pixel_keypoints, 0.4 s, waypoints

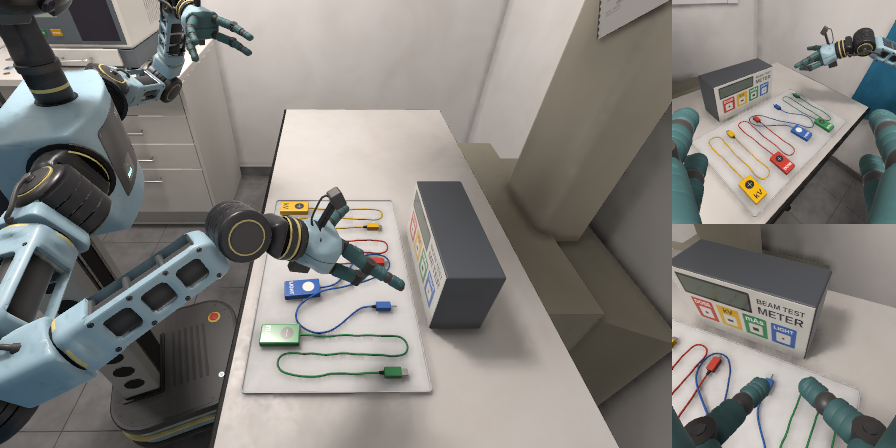R 51 45 564, 79 17 59, 39 60 -69, 112, tips 19 -92 115, 19 92 115, -19 19 131, -19 -19 131. L -261 -407 796, 62 71 -33, -73 37 -57, 112, tips 19 66 131, 19 -66 131, -19 -66 131, -19 66 131. Base. Camera 1457, 1 -74 -67

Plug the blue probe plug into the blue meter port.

R500508659540511622557592634t500500500i500500500m500500500r500500500 L360194500358237500411230500 B500500500
